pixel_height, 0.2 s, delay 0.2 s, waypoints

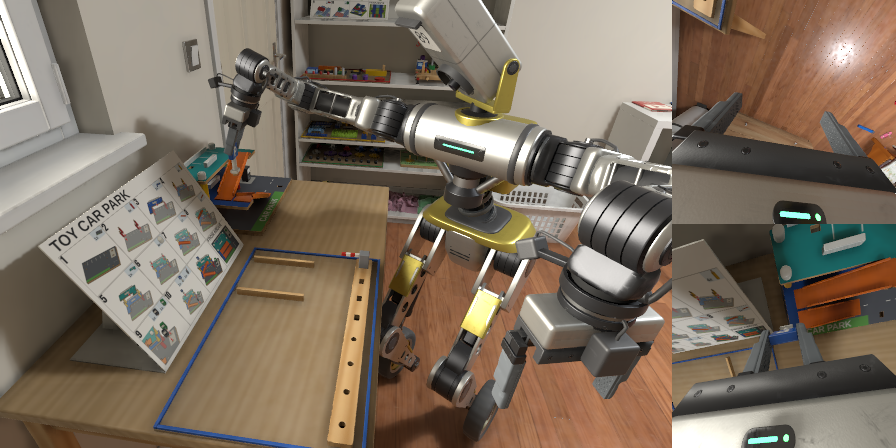R -257 353 963, -34 94 5, 14 0 99, 35. L 244 372 278, 0 100 0, 99 0 11, 110. Base. Camera 613, 1 51 86, 100 -2 0

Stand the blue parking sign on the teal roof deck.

R199135262500500501490 L553388240500501500500 B500500500
